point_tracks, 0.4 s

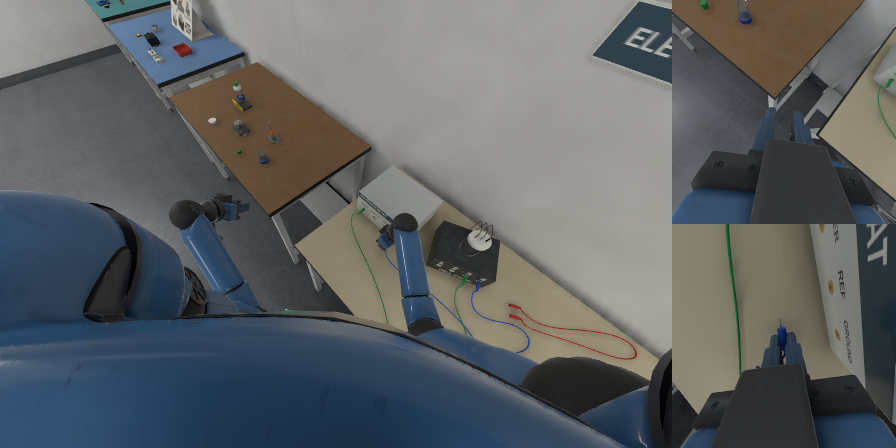R 191 83 903, -10 36 93, 80 -52 29, 11. L -324 -64 771, 20 -19 96, 95 26 -15, 24. Base. Camera 882, 0 -49 -87
0: (392.4, 234.3, 0.792)
1: (379.5, 245.7, 0.899)
2: (385.1, 241.6, 0.907)
10: (216.0, 208.8, 0.655)
11: (246.5, 206.1, 0.767)
12: (235.0, 202.9, 0.774)
base: (0.000, 0.000, 0.000)

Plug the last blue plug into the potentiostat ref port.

0: (387.0, 230.0, 0.798)
1: (377.6, 239.2, 0.910)
2: (382.5, 238.8, 0.911)
